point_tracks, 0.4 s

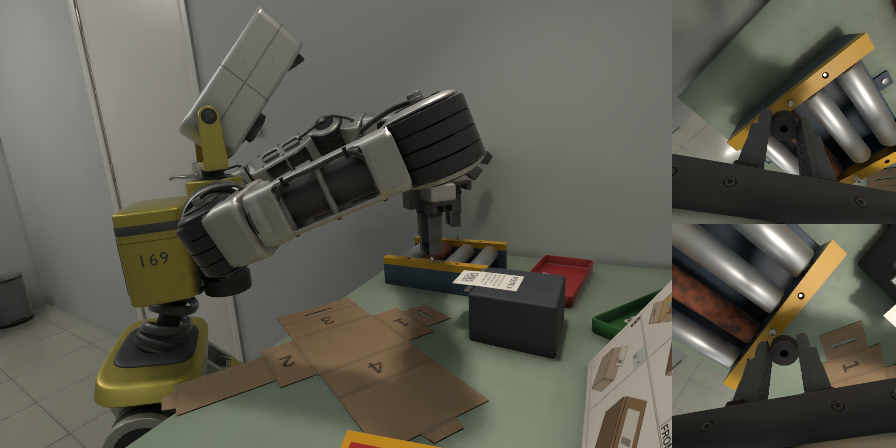R 178 41 707, 9 97 22, 26 19 -95, 26. L 265 -10 847, 9 97 21, 3 21 -98, 26. Base. Camera 301, -9 -97 -21
0: (426.7, 181.6, 0.680)
1: (423.4, 241.9, 0.729)
2: (435.6, 247.9, 0.685)
10: (450.3, 165.5, 0.821)
11: (455.3, 220.8, 0.825)
12: (448.5, 216.7, 0.869)
base: (0.000, 0.000, 0.000)

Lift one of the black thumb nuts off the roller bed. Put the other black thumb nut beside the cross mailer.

0: (412.7, 186.6, 0.608)
1: (410.5, 253.7, 0.654)
2: (422.3, 260.5, 0.613)
10: (417.6, 138.8, 0.832)
11: (422.3, 193.4, 0.837)
12: (417.6, 191.0, 0.878)
